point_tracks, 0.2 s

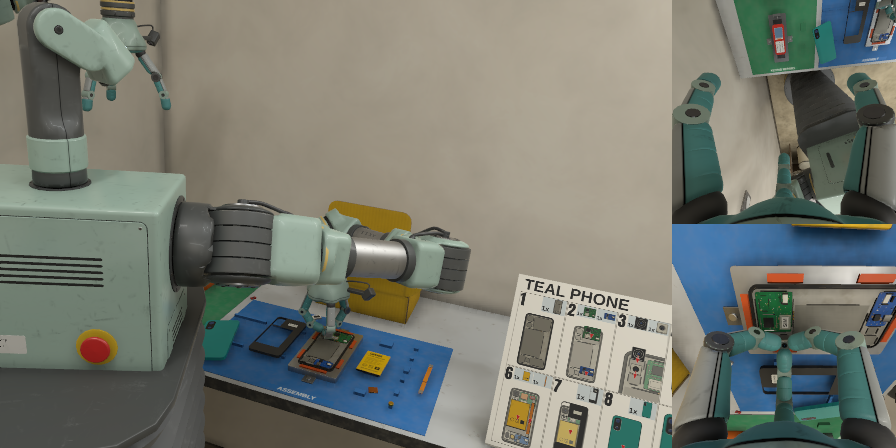R -24 238 1251, -7 94 33, -76 16 -62, 9, tips 0 -12 132, 12 7 132, -10 6 133. L -410 -237 1094, -8 94 33, 99 5 9, 142, tips 0 82 147, 71 -41 147, -71 -41 147. Base. Camera 666, 7 -94 -33
0: (328.0, 281.9, 1.211)
1: (329.3, 329.7, 1.261)
2: (318.9, 333.4, 1.242)
3: (0.000, -0.012, 0.132)
4: (0.012, 0.007, 0.132)
5: (-0.010, 0.006, 0.133)
10: (117.9, 33.4, 1.054)
11: (164.2, 102.2, 1.101)
12: (77.1, 96.4, 1.087)
13: (0.000, 0.082, 0.147)
14: (0.071, -0.041, 0.147)
15: (-0.071, -0.041, 0.147)
base: (0.000, 0.000, 0.000)

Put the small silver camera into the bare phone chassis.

0: (327.6, 283.3, 1.214)
1: (327.3, 331.5, 1.260)
2: (320.2, 334.0, 1.247)
3: (0.000, -0.009, 0.130)
4: (0.008, 0.004, 0.129)
5: (-0.007, 0.004, 0.130)
10: (117.9, 33.4, 1.055)
11: (164.2, 102.2, 1.101)
12: (77.2, 96.4, 1.087)
